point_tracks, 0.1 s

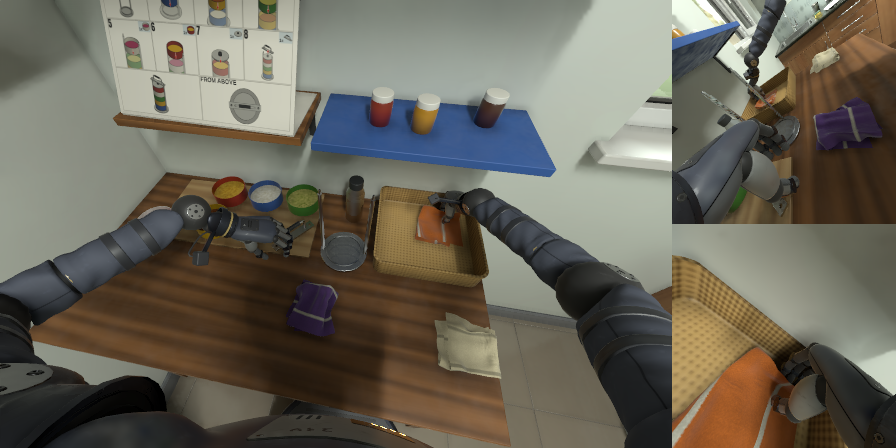R 360 -27 872, 1 57 82, 18 -81 56, 24, tips 15 27 124, 21 67 125, 4 66 125, -13 66 122, -28 69 109. L -159 77 682, 18 58 80, -97 23 4, 40, tips 15 -20 125, 21 -75 125, 4 -75 125, -13 -75 122, -28 -77 109. Base. Head 8 52. Camera 698, 0 -62 -79
0: (456.8, 190.4, 0.773)
1: (443.8, 220.1, 0.859)
2: (443.0, 209.5, 0.884)
3: (0.015, 0.027, 0.124)
4: (0.021, 0.067, 0.125)
5: (0.004, 0.066, 0.125)
6: (-0.013, 0.066, 0.122)
7: (-0.028, 0.069, 0.109)
10: (254.4, 226.3, 0.587)
11: (262.7, 255.3, 0.684)
12: (284.9, 250.0, 0.681)
13: (0.015, -0.020, 0.125)
14: (0.021, -0.075, 0.125)
15: (0.004, -0.075, 0.125)
16: (-0.013, -0.075, 0.122)
17: (-0.028, -0.077, 0.109)
base: (0.000, 0.000, 0.000)
head: (0.140, 0.908)

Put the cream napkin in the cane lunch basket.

0: (457.3, 189.5, 0.770)
1: (444.2, 219.3, 0.856)
2: (443.4, 208.7, 0.881)
4: (0.021, 0.067, 0.126)
6: (-0.013, 0.067, 0.122)
10: (254.4, 226.4, 0.587)
11: (262.7, 255.3, 0.684)
12: (284.9, 250.0, 0.681)
head: (0.142, 0.908)
